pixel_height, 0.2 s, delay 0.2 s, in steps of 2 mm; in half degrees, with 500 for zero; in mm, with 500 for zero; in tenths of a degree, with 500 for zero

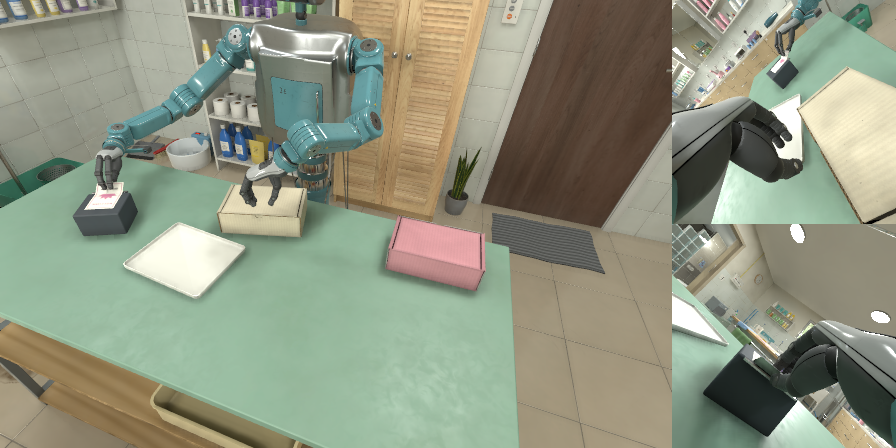R -664 595 891, 9 70 -71, 9 -71 -70, 0, tips 15 39 124, 21 53 125, 4 54 125. L -178 542 762, -8 100 0, 100 8 1, 29, tips 15 -25 124, 21 -69 125, 4 -68 125. Base. Camera 1465, 2 63 78, 100 -3 0

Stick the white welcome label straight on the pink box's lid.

R104176452496500499500t501509497i500494498m500497499 L261199461500500500499t500500500i500501500m500499500 B500500500
